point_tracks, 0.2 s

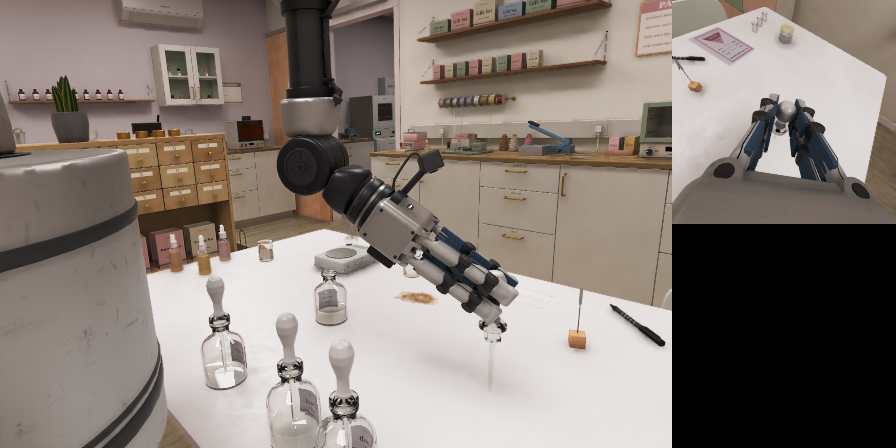R 176 77 495, 79 59 -17, -37 23 -90, 23. Camera 383, -5 -97 -23
0: (403.0, 228.1, 0.516)
1: (489.8, 283.4, 0.514)
2: (487.8, 297.7, 0.475)

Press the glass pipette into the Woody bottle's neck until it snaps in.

0: (385.6, 207.2, 0.531)
1: (469.0, 260.3, 0.532)
2: (468.1, 270.1, 0.499)
